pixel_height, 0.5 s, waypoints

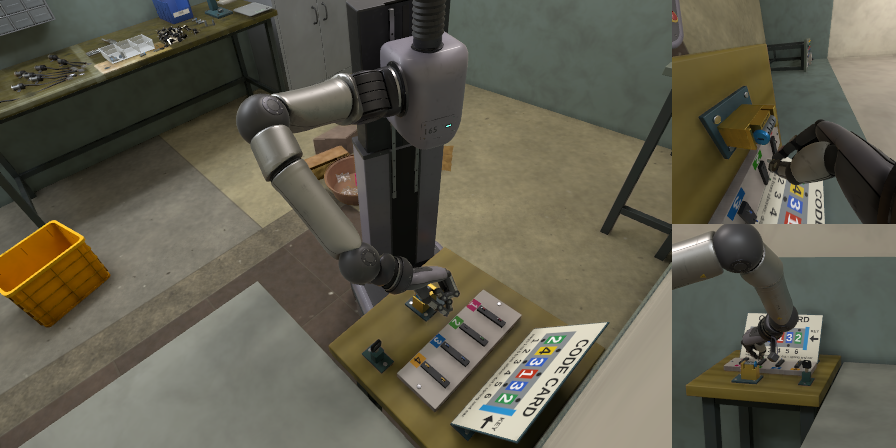R 132 644 414, 44 79 -43, 81 -14 57, 0, tips 12 34 104, 14 43 105, 5 37 57, -8 35 51. Base. Camera 695, -8 70 71, 99 11 0

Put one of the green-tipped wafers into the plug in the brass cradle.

R431283076494497505500t501504499i500497500m500500501r500499501 B500500500
